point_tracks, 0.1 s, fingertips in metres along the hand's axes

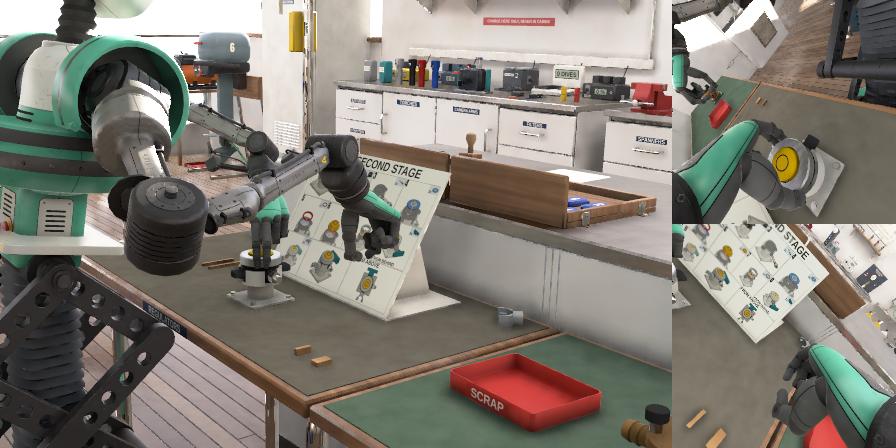R 47 63 1429, -1 98 21, 65 -15 75, 5, tips 17 32 106, 18 62 108, 7 43 74, -10 40 66, -21 39 59. L -148 61 1719, 0 97 24, -15 -24 96, 75, tips 17 -1 124, 24 -91 125, 7 -91 125, -10 -42 56, -22 -42 51. Base. Camera 545, 1 -97 -23
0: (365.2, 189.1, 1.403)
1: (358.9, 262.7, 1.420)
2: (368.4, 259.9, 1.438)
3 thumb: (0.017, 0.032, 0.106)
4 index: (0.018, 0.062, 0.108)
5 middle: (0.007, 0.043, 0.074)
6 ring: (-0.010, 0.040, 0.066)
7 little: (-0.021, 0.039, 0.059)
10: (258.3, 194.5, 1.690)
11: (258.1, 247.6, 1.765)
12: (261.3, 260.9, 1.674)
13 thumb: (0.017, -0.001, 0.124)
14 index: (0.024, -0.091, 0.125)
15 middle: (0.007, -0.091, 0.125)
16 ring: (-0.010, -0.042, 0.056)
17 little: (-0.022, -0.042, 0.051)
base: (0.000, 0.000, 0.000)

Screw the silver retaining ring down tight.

0: (365.6, 189.3, 1.404)
1: (359.2, 262.9, 1.420)
2: (368.7, 260.1, 1.439)
3 thumb: (0.018, 0.032, 0.106)
4 index: (0.018, 0.061, 0.108)
10: (259.4, 194.5, 1.692)
11: (269.1, 249.2, 1.756)
12: (251.4, 259.3, 1.684)
13 thumb: (0.014, -0.022, 0.124)
14 index: (0.023, -0.079, 0.125)
15 middle: (0.006, -0.081, 0.124)
16 ring: (-0.010, -0.044, 0.055)
17 little: (-0.021, -0.041, 0.052)
